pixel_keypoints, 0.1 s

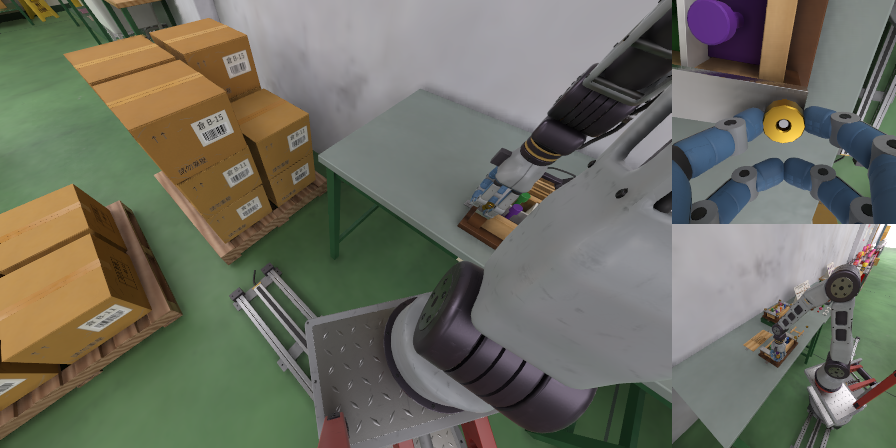R 357 -53 543, -8 50 86, -54 70 -46, 22, tips 18 -18 146, 18 19 147, -18 5 142, -18 -7 142. Base. Camera 519, 0 -56 -83

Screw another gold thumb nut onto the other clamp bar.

R684413500647456504643477497t500499500i500501500m500501500r500499500
